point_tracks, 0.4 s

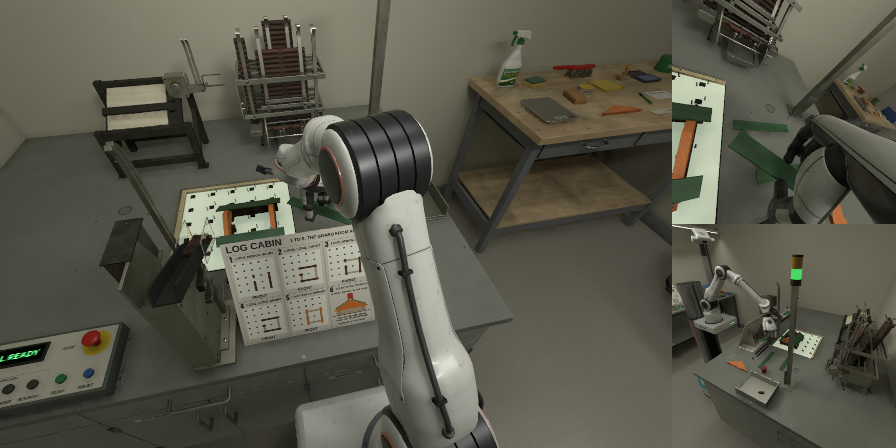R -53 -38 987, 1 73 69, 44 -62 65, 16, tips 24 40 155, 25 91 156, 9 64 89, -15 61 79, -31 60 73. Base. Head -12 47. Camera 1641, 0 -68 -73
0: (316.0, 179.5, 0.905)
1: (315.4, 214.3, 0.976)
2: (320.9, 207.5, 0.999)
3: (0.024, 0.040, 0.155)
4: (0.025, 0.091, 0.156)
5: (0.009, 0.064, 0.089)
6: (-0.015, 0.061, 0.079)
7: (-0.031, 0.060, 0.073)
base: (0.000, 0.000, 0.000)
head: (-0.208, 0.821)

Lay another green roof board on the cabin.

0: (274.6, 184.5, 0.914)
1: (279.1, 216.3, 0.993)
2: (280.7, 211.6, 1.008)
3: (0.025, 0.045, 0.153)
4: (0.026, 0.086, 0.154)
7: (-0.031, 0.060, 0.072)
head: (-0.205, 0.819)
